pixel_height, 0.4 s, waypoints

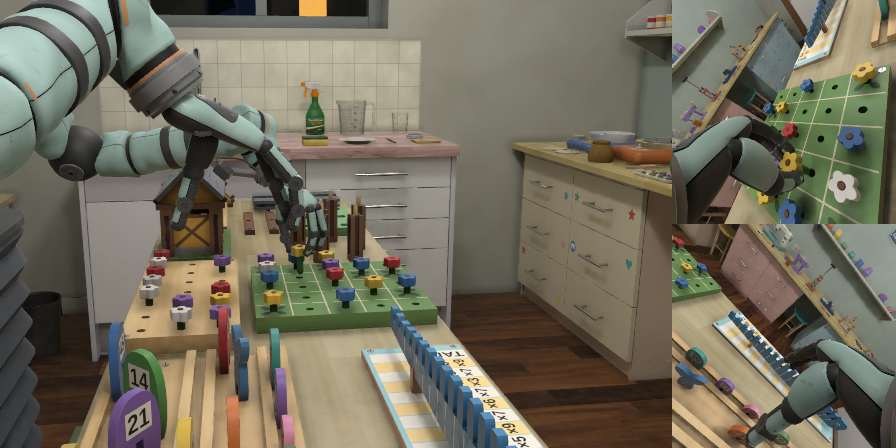R -90 136 624, 0 100 0, 99 0 15, 81, tips 13 -10 103, 18 89 104, 3 90 105. L -58 285 1091, 0 100 0, -90 0 43, 20, tips 13 -23 104, 20 -56 105, 5 -56 105. Base. Camera 334, 0 22 98, 100 0 0

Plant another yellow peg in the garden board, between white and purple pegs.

R235217198 L298251042500505500485t500491498i499503499m500505498 B500500500
